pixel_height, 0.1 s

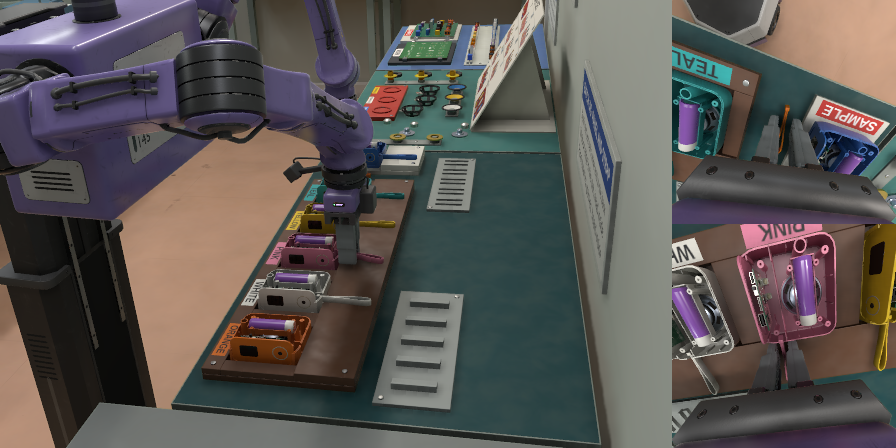R -16 578 1064, -1 100 -1, 22 1 98, 14. L -22 589 1464, -1 100 0, 4 0 100, 18. Base. Camera 618, -3 44 90, 100 6 0

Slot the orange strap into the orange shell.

R348252040500500500500 L343170018500500500500 B500500500
